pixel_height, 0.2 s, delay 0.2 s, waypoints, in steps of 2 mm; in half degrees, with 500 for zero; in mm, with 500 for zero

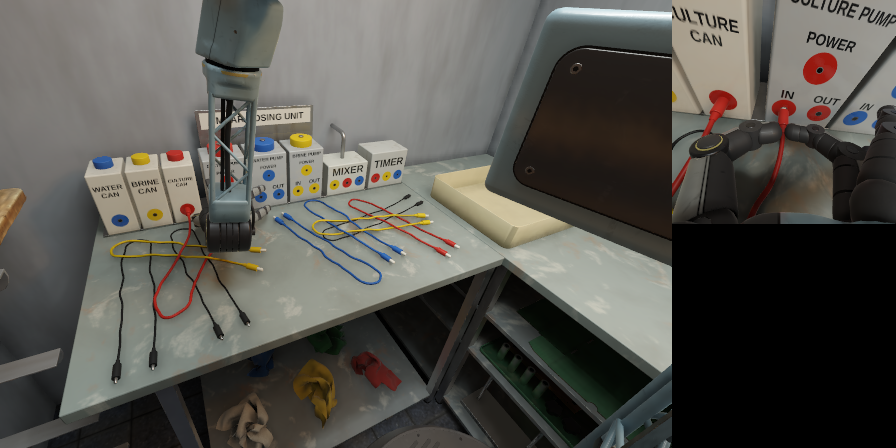R -287 486 749, -35 37 86, 90 -14 42, 2, tips 0 -15 157, 30 120 161, 0 11 160, -30 120 161. Camera 1332, 4 56 83, 100 -7 0

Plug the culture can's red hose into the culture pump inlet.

R220206424500500500498t500506498i500499500m500491496r500497503
